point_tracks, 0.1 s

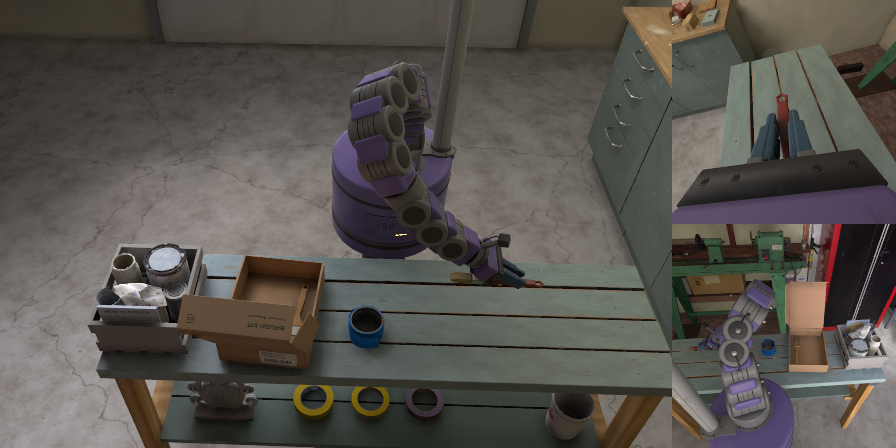R 440 132 1489, 83 46 33, -11 70 -71, 17. Base. Camera 1288, 0 -71 -70
0: (479.9, 255.9, 1.449)
1: (516.3, 271.9, 1.502)
2: (517.9, 283.7, 1.476)
base: (0.000, 0.000, 0.000)

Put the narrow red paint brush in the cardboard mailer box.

0: (465.5, 256.2, 1.434)
1: (504.6, 274.8, 1.477)
2: (504.4, 286.0, 1.454)
